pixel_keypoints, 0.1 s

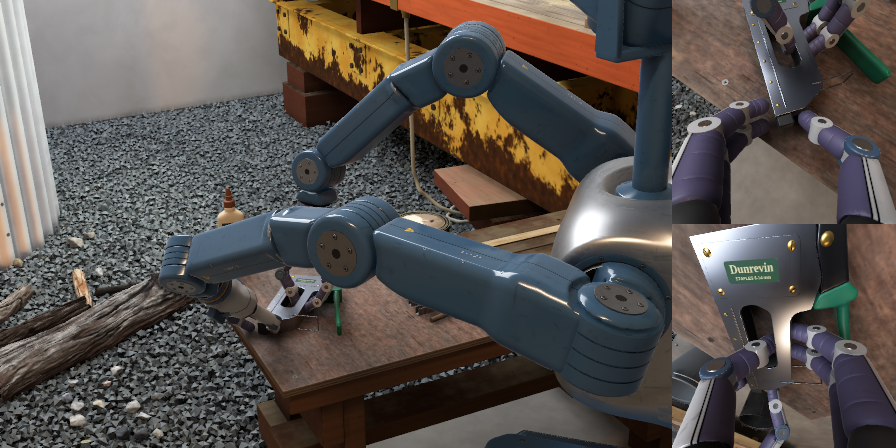R -55 131 1601, -12 95 28, 96 18 -23, 8, tips 0 -14 145, 12 12 146, -12 12 146. L -124 165 1538, 41 45 80, 82 20 -53, 29, tips 0 24 146, 12 -23 147, -12 -22 147. Camera 785, -4 -92 -40

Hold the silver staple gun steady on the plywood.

R475513500462609499473612501t500528484i500479490m500480491 L389605500436652501415641499t500495500i500506500m500505500
